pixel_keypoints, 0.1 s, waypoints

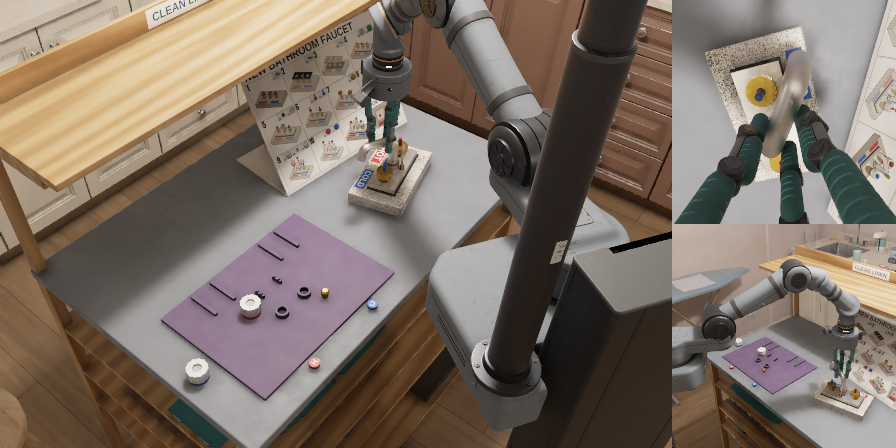R 104 -184 1544, -1 72 69, -100 5 -6, 31. Base. Camera 1072, 0 -72 -70

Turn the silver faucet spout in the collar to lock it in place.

R547303506552373502536368510 B500500500
